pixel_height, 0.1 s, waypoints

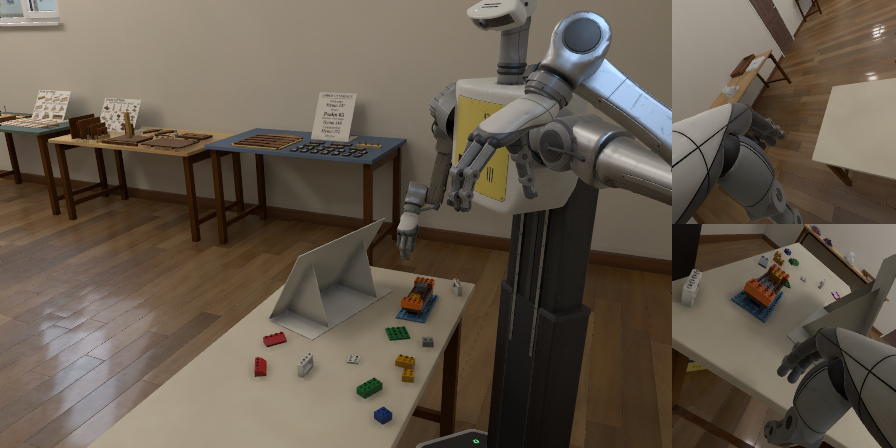R 262 845 1975, -1 100 0, -44 0 -90, 56, tips 13 15 134, 25 87 136, 7 87 135, -11 43 71. L 225 250 794, 0 100 0, 94 0 35, 104, tips 9 10 133, 25 -112 135, 6 -113 135, -11 -113 131. Base. Camera 917, -1 34 94, 100 2 0

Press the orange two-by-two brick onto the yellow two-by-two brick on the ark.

R404253066500491500499t499500500i500500500 L492193667500500500500 B500500500
